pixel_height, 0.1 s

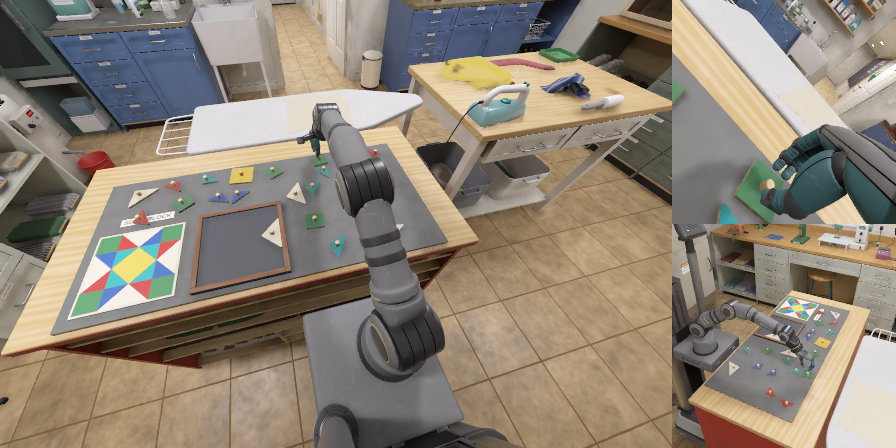R -69 511 680, -1 100 2, -29 -2 96, 21, tips 13 22 104, 18 56 106, 3 56 105. Base. Head -14 54. Camera 574, 0 81 58, 100 0 0

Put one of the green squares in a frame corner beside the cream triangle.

R317148062501505500500t500499500i500500500m500500500 B500500500
